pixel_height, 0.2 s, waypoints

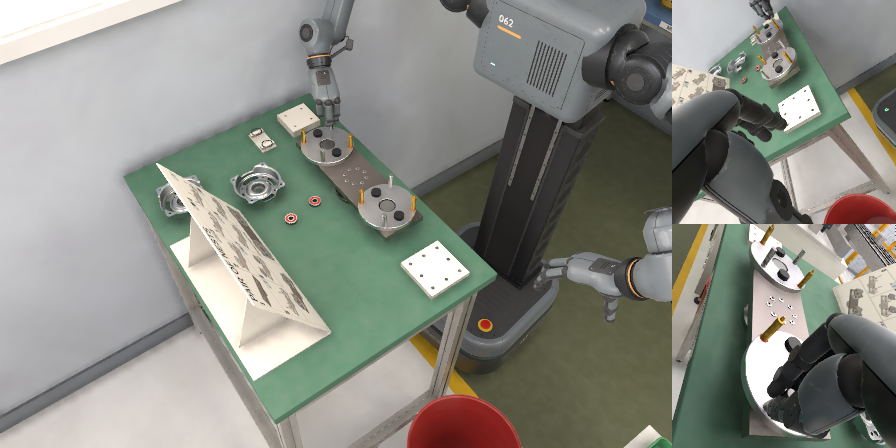R -38 1032 1186, 1 100 -7, 17 -7 -98, 0, tips 16 38 123, 24 52 124, 6 57 124, -14 43 57. L 405 882 536, 0 100 0, 68 0 -73, 96, tips 17 13 122, 29 -106 123, 6 -107 125, -18 -107 121. Base. Camera 1124, -2 78 62, 100 3 0

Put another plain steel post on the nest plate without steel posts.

R331117093500499500501t500499500i500501500m500501500r500500500 L578293243500499500500 B500500500
